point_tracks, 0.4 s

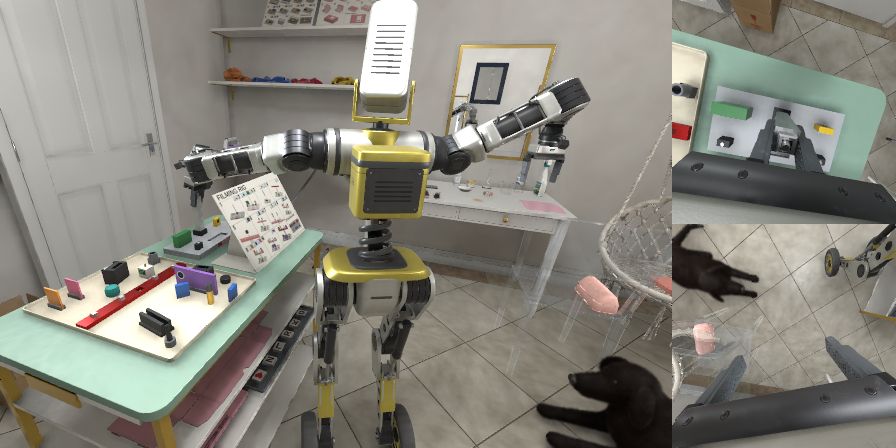R 736 -164 1094, -4 93 37, -99 1 -13, 110. L -565 -87 1219, -29 86 42, 27 -34 90, 26. Base. Camera 560, 4 -93 -37
0: (547.2, 144.1, 1.050)
1: (553.1, 178.1, 1.103)
2: (520.9, 177.6, 1.086)
10: (198.6, 174.1, 1.169)
11: (199.5, 200.1, 1.239)
12: (191.7, 203.2, 1.198)
base: (0.000, 0.000, 0.000)

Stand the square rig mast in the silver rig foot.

0: (547.2, 144.2, 1.050)
1: (553.1, 178.2, 1.103)
2: (520.9, 177.7, 1.086)
10: (199.1, 175.9, 1.173)
11: (197.8, 202.5, 1.232)
12: (194.4, 203.9, 1.214)
